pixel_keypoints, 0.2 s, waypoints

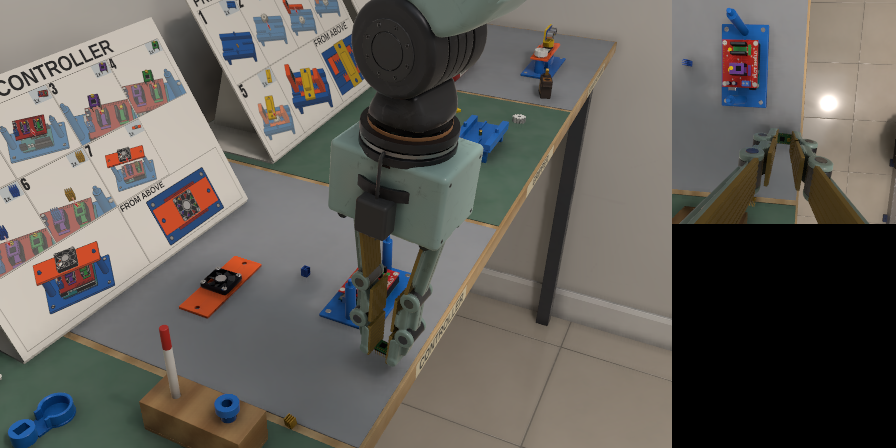R 54 122 811, -4 82 58, 84 34 -43, 19. Camera 587, -1 -84 -54

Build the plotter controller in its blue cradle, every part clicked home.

R569502487541624488558632506
